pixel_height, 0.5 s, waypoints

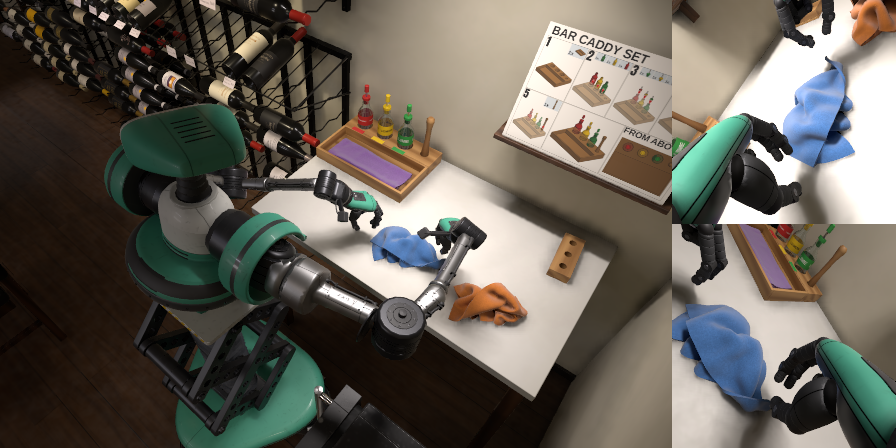R 289 1062 803, -1 100 1, 2 -1 100, 17, tips 16 34 122, 23 65 124, 6 66 124, -10 40 64, -21 39 58. L 77 1085 904, 5 100 2, -96 6 -27, 33, tips 15 -23 125, 23 -71 125, 6 -71 125, -10 -40 66, -22 -40 59. Base. Camera 1169, -1 77 64, 100 1 0

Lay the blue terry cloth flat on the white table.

R441259038500482499510t500492502i500502502m500502502r500500502l500500502 L373236032502520492501t500500500i500500500m500500500r500500500l500500500 B500500500
